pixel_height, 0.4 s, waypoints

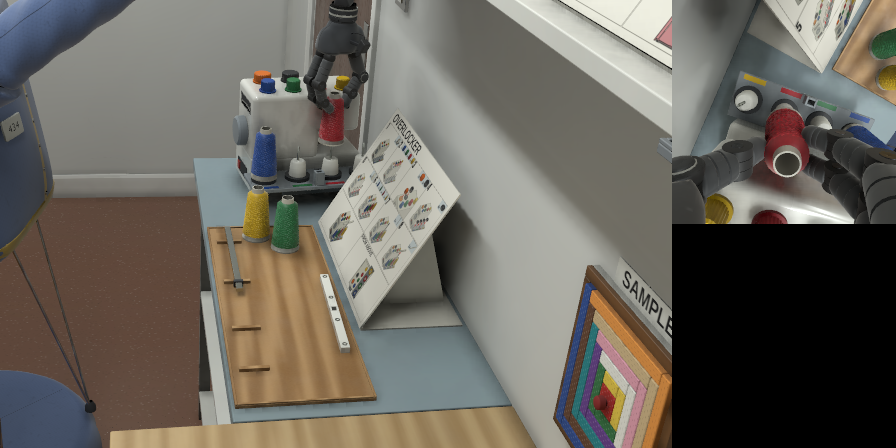R 50 664 1932, -1 100 0, -82 -1 -58, 31, tips 0 -27 175, 15 26 177, -15 27 177. Base. Camera 905, 3 45 89, 100 -8 0

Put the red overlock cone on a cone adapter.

R334107226500500500485t500517494i500488496m500486495 B500500500
